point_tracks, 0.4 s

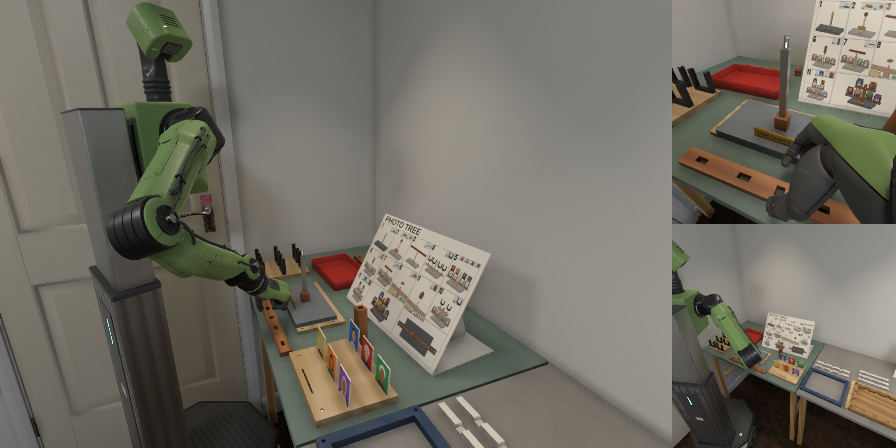R -186 236 1030, -24 73 63, 91 -6 41, 25, tips 15 19 124, 16 75 126, 6 43 74, -10 40 66. Base. Camera 558, -3 -96 -28
0: (276.0, 278.7, 0.953)
1: (262.5, 306.5, 1.020)
2: (278.0, 304.0, 1.039)
3: (0.015, 0.019, 0.124)
4: (0.016, 0.075, 0.126)
5: (0.006, 0.043, 0.074)
6: (-0.010, 0.040, 0.066)
base: (0.000, 0.000, 0.000)

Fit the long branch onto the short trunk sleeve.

0: (272.7, 290.9, 0.957)
1: (263.3, 317.2, 1.031)
2: (278.8, 313.8, 1.046)
4: (0.015, 0.075, 0.126)
5: (0.006, 0.043, 0.075)
